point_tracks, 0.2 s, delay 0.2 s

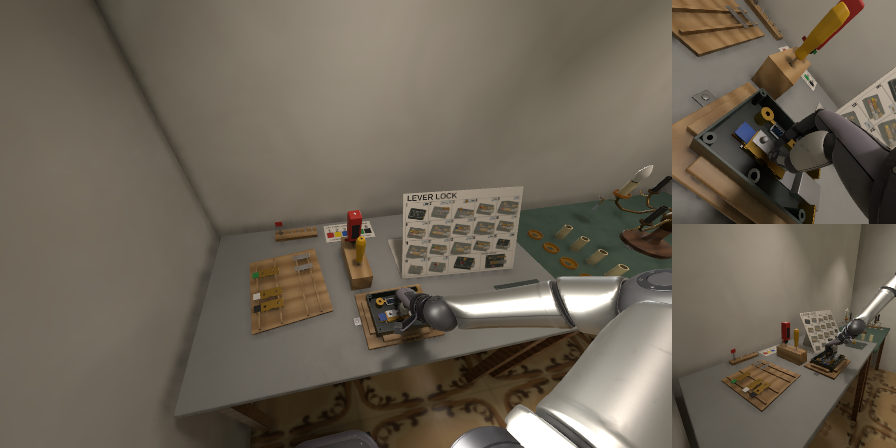R 183 255 660, -7 74 67, -17 -67 72, 0, tips 13 31 104, 13 49 105, 6 38 52, -8 36 47. Base. Camera 1510, 0 -73 -68
0: (408.6, 287.2, 0.580)
1: (398.2, 312.8, 0.653)
2: (395.7, 306.3, 0.668)
3: (0.013, 0.031, 0.104)
4: (0.013, 0.049, 0.105)
5: (0.006, 0.038, 0.052)
6: (-0.008, 0.036, 0.047)
base: (0.000, 0.000, 0.000)

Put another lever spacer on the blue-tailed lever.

0: (407.9, 289.4, 0.586)
1: (397.7, 314.5, 0.659)
2: (395.2, 308.1, 0.674)
3: (0.014, 0.039, 0.102)
4: (0.015, 0.040, 0.102)
